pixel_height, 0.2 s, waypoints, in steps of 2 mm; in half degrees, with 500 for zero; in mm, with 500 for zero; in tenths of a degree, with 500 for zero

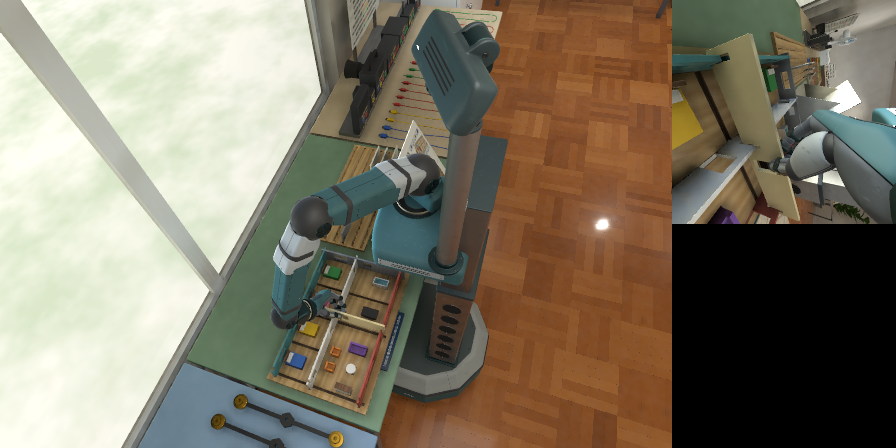R -154 1314 568, 55 82 -17, 27 2 96, 0, tips 17 39 125, 23 55 125, 4 54 126. Base. Camera 2203, -10 82 57, 99 12 0

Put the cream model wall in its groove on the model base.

R338312442500500500499t503524490i498487494m501492496 B500500500
